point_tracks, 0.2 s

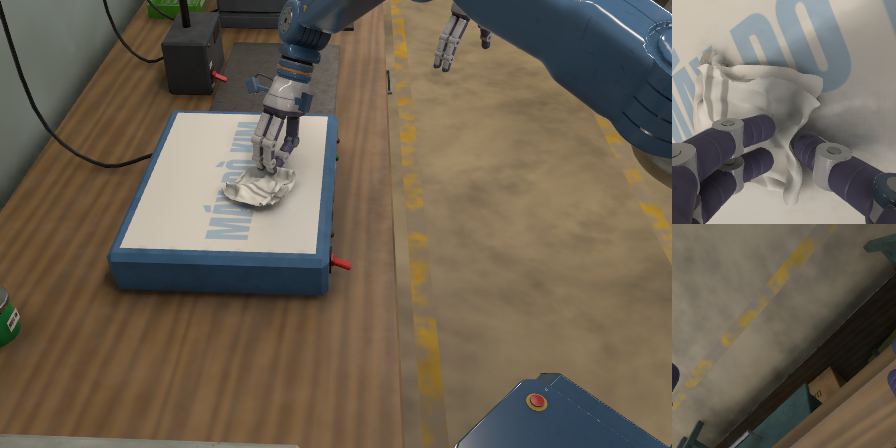R 274 -365 1369, 0 76 65, -73 44 -52, 126, tips 0 -75 146, 12 74 147, -12 74 147. L -109 -105 1109, -25 93 28, 46 -13 88, 12, tips 0 15 145, 12 -13 147, -12 -14 147. Camera 1549, 1 -76 -65
0: (471.7, -4.6, 1.291)
1: (484.7, 41.4, 1.407)
2: (441.5, 61.9, 1.331)
3: (0.000, -0.075, 0.146)
4: (0.012, 0.074, 0.147)
5: (-0.012, 0.074, 0.147)
10: (288.0, 93.8, 1.076)
11: (276.6, 161.7, 1.123)
12: (266.6, 162.6, 1.095)
13: (0.000, 0.015, 0.145)
14: (0.012, -0.013, 0.147)
15: (-0.012, -0.014, 0.147)

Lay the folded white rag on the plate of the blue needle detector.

0: (471.9, -4.7, 1.291)
1: (484.7, 41.3, 1.407)
2: (441.6, 61.7, 1.330)
10: (284.6, 79.1, 1.056)
11: (279.1, 147.2, 1.119)
12: (262.0, 150.3, 1.075)
13: (0.000, 0.030, 0.145)
14: (0.012, -0.028, 0.147)
15: (-0.012, -0.029, 0.147)
